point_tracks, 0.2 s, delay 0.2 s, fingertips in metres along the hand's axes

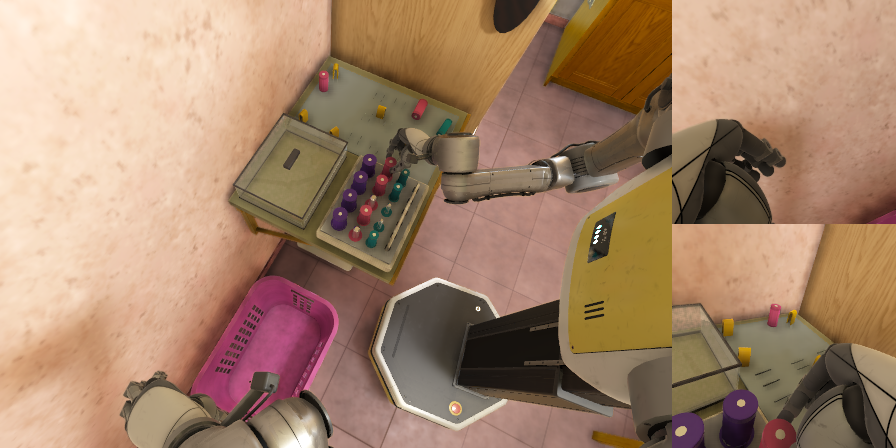R 145 -163 954, -37 41 84, -16 -91 37, 14, tips 15 28 134, 16 69 135, 7 48 68, -11 47 60. L -198 246 509, -3 37 93, 94 34 -11, 104, tips 9 10 133, 25 -112 135, 6 -113 135, -11 -113 131. Base. Camera 950, 3 -37 -93
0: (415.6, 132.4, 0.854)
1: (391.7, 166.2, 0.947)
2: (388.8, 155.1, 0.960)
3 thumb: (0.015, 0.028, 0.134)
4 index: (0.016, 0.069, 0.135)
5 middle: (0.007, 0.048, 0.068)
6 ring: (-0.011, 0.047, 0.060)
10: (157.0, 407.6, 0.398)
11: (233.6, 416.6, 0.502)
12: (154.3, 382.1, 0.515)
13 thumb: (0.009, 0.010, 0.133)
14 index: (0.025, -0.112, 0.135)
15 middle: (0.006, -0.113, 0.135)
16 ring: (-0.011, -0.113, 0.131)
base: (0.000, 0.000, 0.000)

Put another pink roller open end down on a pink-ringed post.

0: (414.0, 136.2, 0.868)
1: (389.9, 166.8, 0.964)
2: (388.3, 160.4, 0.972)
3 thumb: (0.015, 0.041, 0.131)
4 index: (0.018, 0.056, 0.131)
6 ring: (-0.011, 0.046, 0.060)
10: (157.1, 407.5, 0.398)
11: (233.5, 416.5, 0.502)
12: (154.3, 382.0, 0.515)
